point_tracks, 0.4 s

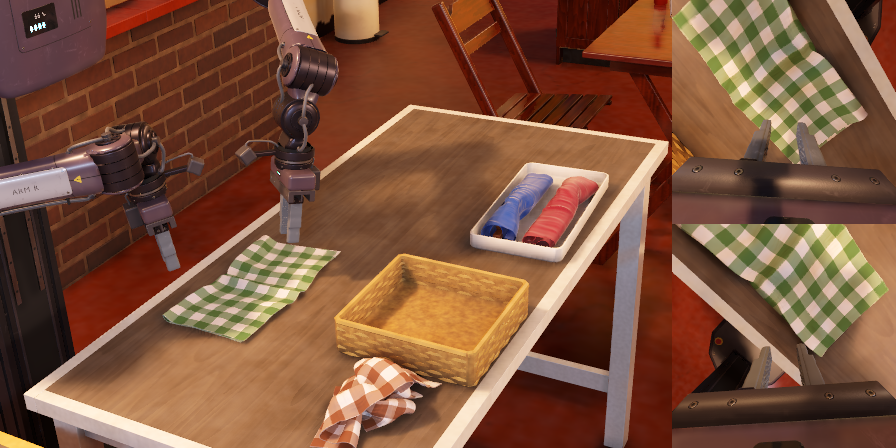R -277 56 1751, 22 87 44, 33 36 -87, 31. L -80 12 1812, -7 93 36, -33 -36 87, 32. Base. Camera 905, -6 -89 -45
0: (147.6, 193.1, 1.698)
1: (165.9, 250.9, 1.773)
2: (171.9, 262.8, 1.728)
10: (292.1, 163.9, 1.769)
11: (284.2, 224.6, 1.834)
12: (292.9, 235.6, 1.790)
base: (0.000, 0.000, 0.000)

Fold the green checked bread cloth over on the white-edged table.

0: (148.1, 202.1, 1.679)
1: (160.2, 262.3, 1.751)
2: (174.0, 271.7, 1.711)
10: (276.9, 158.9, 1.805)
11: (271.3, 219.6, 1.868)
12: (286.8, 228.3, 1.829)
